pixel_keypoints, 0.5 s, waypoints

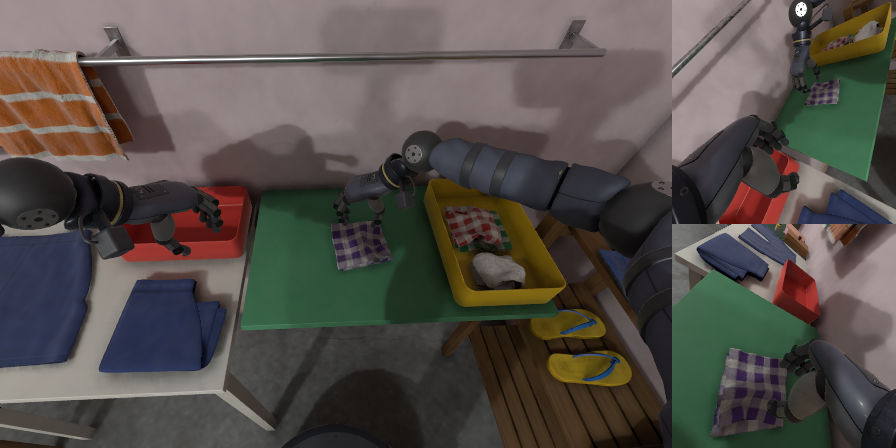R 54 -6 698, 3 65 76, -97 -15 17, 51, tips 15 14 124, 21 80 125, 4 80 125, -13 81 122, -27 83 109. L -228 21 511, 5 59 81, -60 66 -44, 43, tips 15 -18 124, 21 -76 125, 4 -76 125, -13 -76 122, -28 -79 109. Base. Head 0 50. Camera 1418, 0 -64 -77

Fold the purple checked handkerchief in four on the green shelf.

R524432499538496496507486501t500500500i500500500m500500500r500499500l500499500 L327445500347539498379498502t500500500i500500500m500500500r500500500l500500500 B500500500 E501500
